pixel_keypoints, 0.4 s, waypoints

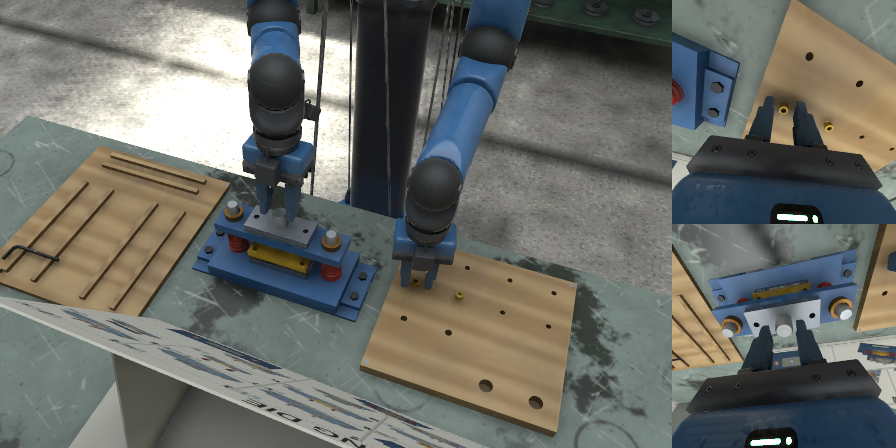R -90 -27 949, -5 73 68, 94 27 -22, 35. L 137 91 1012, -1 66 75, 99 9 -7, 29. Base. Camera 842, 1 -66 -75

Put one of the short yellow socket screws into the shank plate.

R417362485409453485430465485 L588510500585580501574579499 B500500500
